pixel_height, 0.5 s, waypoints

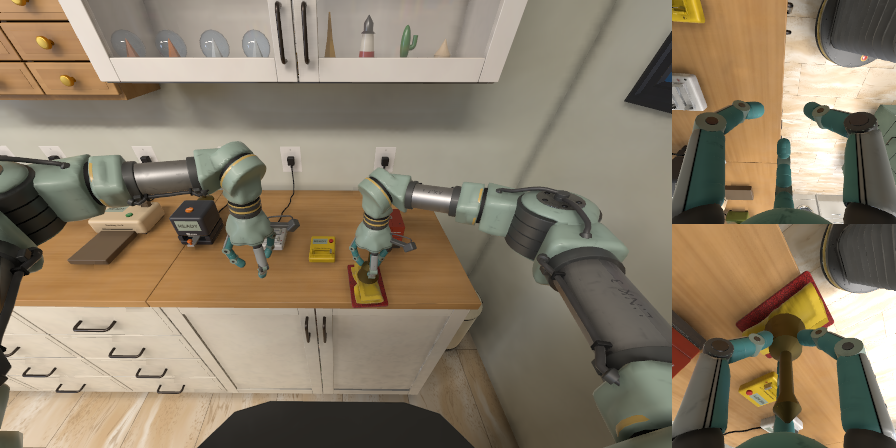R 93 504 445, 0 100 0, -88 0 -48, 33, tips 0 -22 146, 22 13 145, -22 13 146. L -185 428 386, -6 100 0, 54 3 -84, 52, tips 0 34 146, 30 -17 146, -30 -17 146. Camera 592, 0 63 78, 100 0 0

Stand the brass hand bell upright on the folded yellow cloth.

R368271058500500500485t500517492i479488489m522487488 L256262164500500500499t500500500i501500500m500500500
